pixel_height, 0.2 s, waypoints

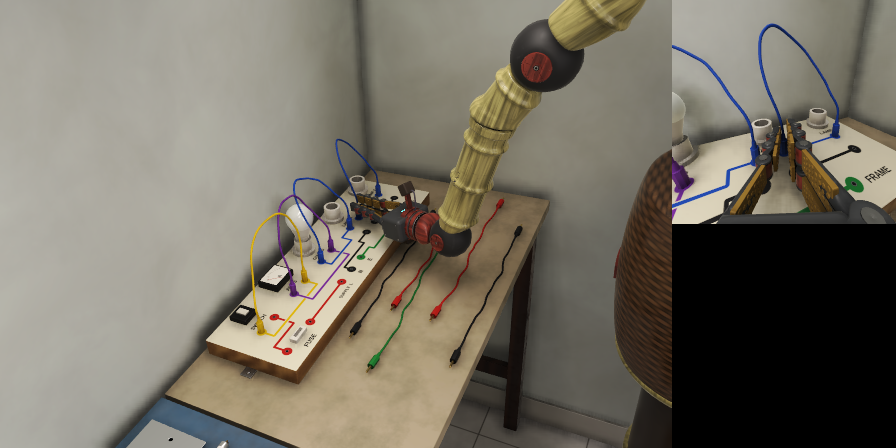R -17 806 1287, -63 16 76, 77 0 64, 9. Base. Camera 878, -5 55 83, 100 9 0

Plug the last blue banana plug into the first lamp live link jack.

R359205071496500496511 B501500500
